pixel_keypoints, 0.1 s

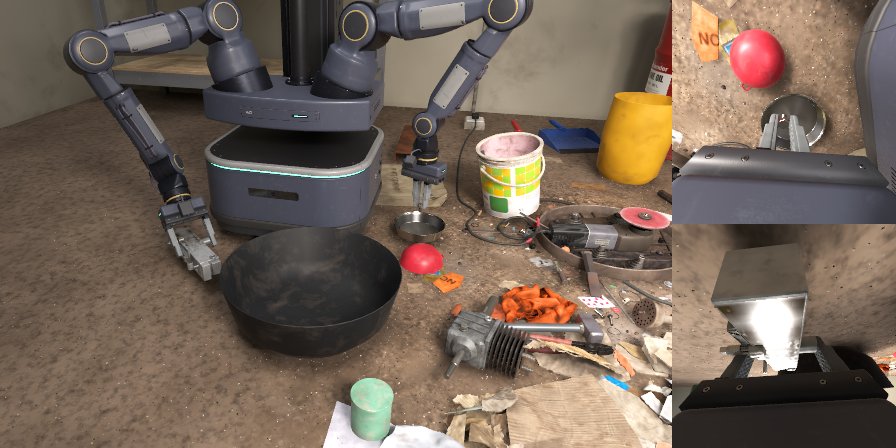R -357 59 1239, 38 92 -9, 80 -27 53, 81. L 232 -59 1332, -1 89 46, -76 -31 57, 16. Camera 695, 1 -89 -46

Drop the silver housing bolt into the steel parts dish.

R341440480340513480375498477 L588409534581467530587469537
